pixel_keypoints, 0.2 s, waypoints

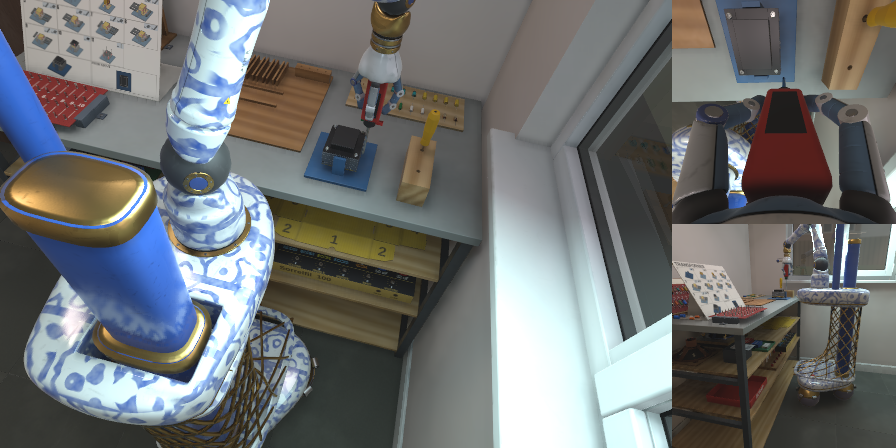R 80 -256 907, -10 61 79, 71 60 -37, 37, tips 0 -29 146, 26 16 146, -17 11 144. Base. Camera 1628, 10 -62 -78

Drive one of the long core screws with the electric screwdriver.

R538252498521318495535333501t500527488i471476481m520489489 B500500500
